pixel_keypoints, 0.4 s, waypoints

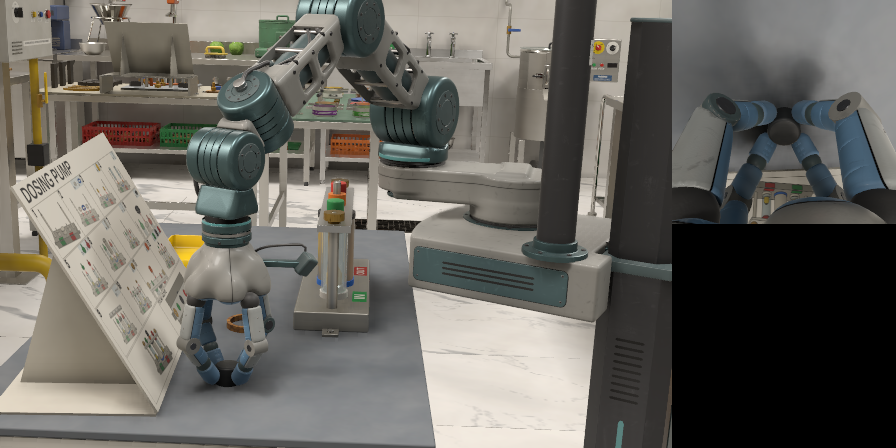R -135 176 1119, -2 97 24, -73 15 -66, 29, tips 0 -23 158, 24 0 158, 0 24 158, -24 0 158. Base. Camera 463, 3 -97 -24

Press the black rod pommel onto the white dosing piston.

R391572500401704495382713505t500525485i465500477m500464476r537500476 B500500500
